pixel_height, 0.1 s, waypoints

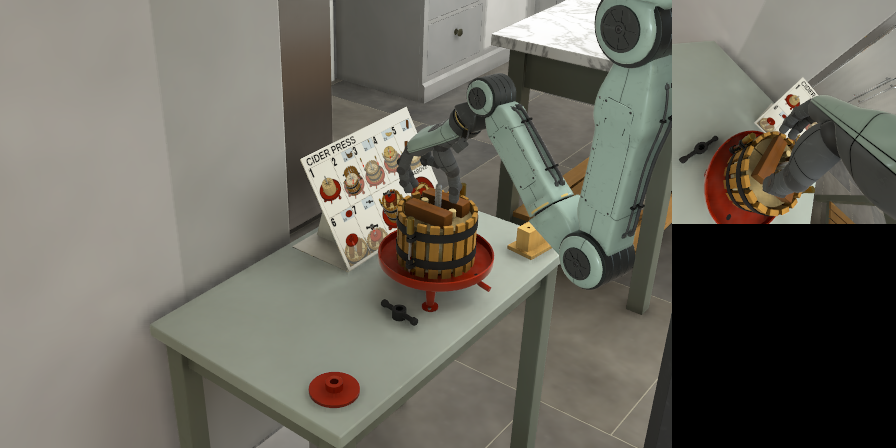R 177 819 1579, 8 99 11, -82 0 58, 79, tips 20 4 149, 31 101 150, 8 102 150, -14 49 80. Base. Camera 1072, -1 49 87, 100 2 0

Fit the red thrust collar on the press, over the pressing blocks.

R423197244499496501490t500506500i500493500m500493500r500500501 B500500500
